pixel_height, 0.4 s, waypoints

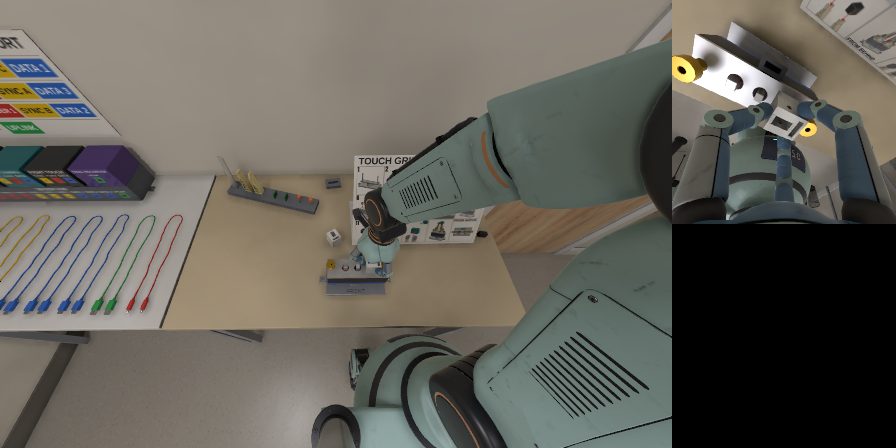R 97 568 236, 0 100 0, 100 0 2, 34, tips 0 -23 146, 22 13 147, -23 14 146. Base. Head 0 58. Camera 705, 0 85 53, 100 0 0

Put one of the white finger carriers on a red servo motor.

R371261136500500500510t500494500i505503500m495503500 B500500500
